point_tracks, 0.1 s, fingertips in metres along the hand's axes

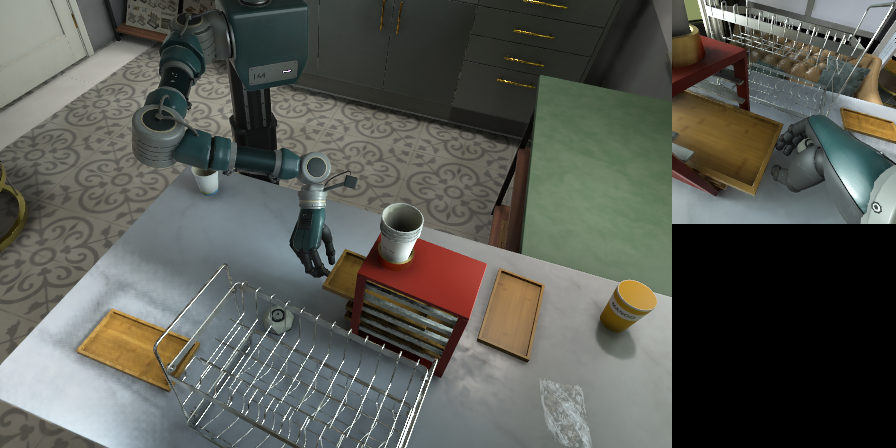R -20 95 1041, 34 77 54, -44 64 -63, 22, tips 16 29 124, 24 65 125, 6 65 125, -10 40 66, -21 39 59. Base. Camera 947, 5 -69 -73
0: (306.5, 224.0, 0.977)
1: (330.3, 258.4, 1.055)
2: (322.0, 271.1, 1.028)
3 thumb: (0.016, 0.029, 0.124)
4 index: (0.024, 0.065, 0.125)
5 middle: (0.006, 0.065, 0.125)
6 ring: (-0.010, 0.040, 0.066)
7 little: (-0.021, 0.039, 0.059)
base: (0.000, 0.000, 0.000)

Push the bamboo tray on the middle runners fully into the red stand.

0: (317.2, 227.9, 0.968)
1: (340.4, 262.2, 1.047)
2: (332.3, 275.2, 1.020)
4 index: (0.024, 0.066, 0.125)
5 middle: (0.005, 0.064, 0.125)
